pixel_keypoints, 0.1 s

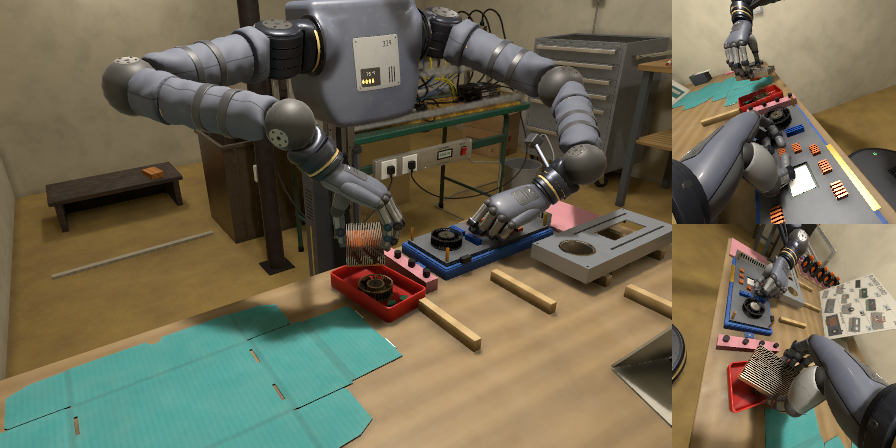R 48 23 794, 5 90 43, 100 -4 -2, 52, tips 15 12 125, 21 78 125, 4 79 125, -12 79 121, -28 75 109. L 283 21 958, -35 69 63, 85 -5 52, 3, tips 19 -34 106, 19 -59 108, 6 -44 67, -10 -41 60, -21 -40 54. Base. Camera 468, -4 -90 -43

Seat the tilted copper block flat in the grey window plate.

R527414500511520499545517500t501539490i500479495m501487496r501494499l500500500 L678448500647514502637515499t500503500i500498500m500499500r500500499l500499500
